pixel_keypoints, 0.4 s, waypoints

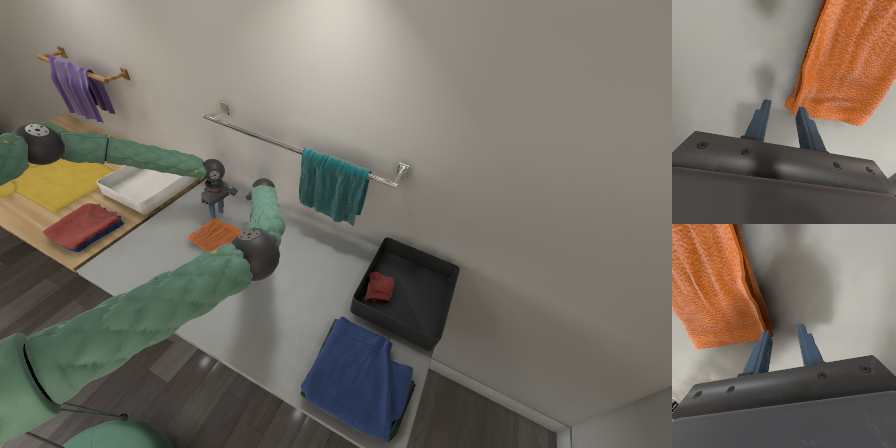R -303 35 1303, -15 78 60, 43 -49 75, 35. L -515 -48 1359, -15 79 60, -44 49 -75, 36. Base. Camera 1011, 9 -71 -70

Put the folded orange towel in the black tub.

R424475481420515486430501491 L375446481373485486385473491 B500500500
